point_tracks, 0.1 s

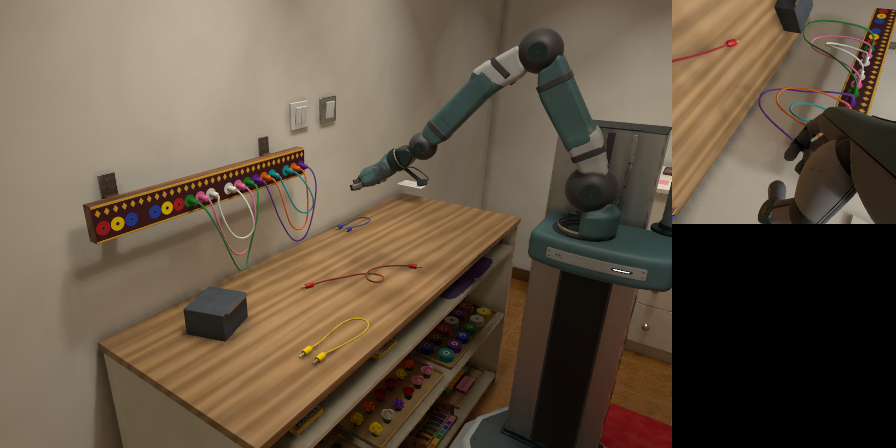R 85 -113 1484, -24 24 94, -91 29 -31, 16, tips 17 25 106, 17 69 107, 6 43 74. Base. Camera 1506, 0 -93 -37
0: (376.3, 171.9, 1.371)
1: (368.6, 183.7, 1.489)
2: (358.0, 186.9, 1.478)
3: (0.017, 0.025, 0.106)
4: (0.017, 0.069, 0.107)
5: (0.006, 0.043, 0.074)
base: (0.000, 0.000, 0.000)

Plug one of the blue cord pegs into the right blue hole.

0: (376.3, 171.8, 1.371)
1: (368.6, 183.7, 1.489)
2: (358.0, 186.8, 1.478)
5: (0.007, 0.044, 0.073)
base: (-0.063, 0.000, 0.000)
